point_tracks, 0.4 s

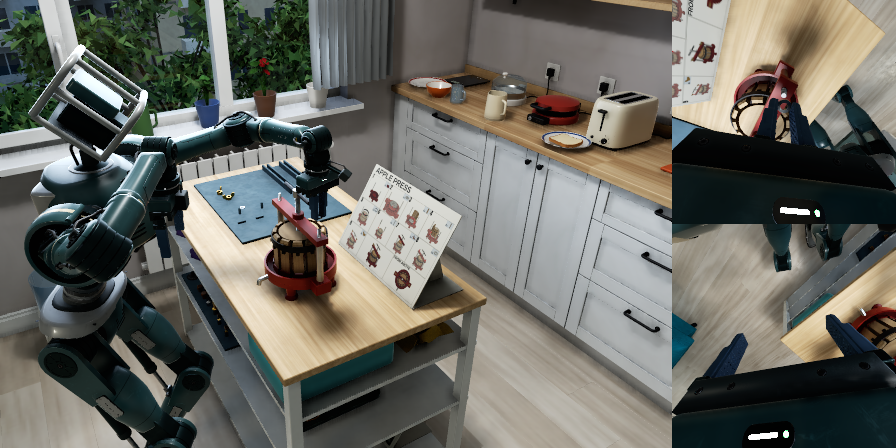R -366 32 1255, 0 87 49, 0 -49 87, 110. L -46 -28 1492, 1 87 49, -71 35 -61, 18. Base. Camera 1000, -1 -87 -49
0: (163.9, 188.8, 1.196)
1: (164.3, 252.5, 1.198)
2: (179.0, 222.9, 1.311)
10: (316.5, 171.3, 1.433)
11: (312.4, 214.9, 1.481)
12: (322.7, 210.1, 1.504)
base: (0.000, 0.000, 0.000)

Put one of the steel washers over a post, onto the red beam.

0: (163.8, 188.8, 1.196)
1: (164.2, 252.6, 1.198)
2: (179.0, 222.9, 1.311)
10: (316.6, 175.9, 1.440)
11: (315.0, 218.0, 1.492)
12: (320.5, 215.4, 1.505)
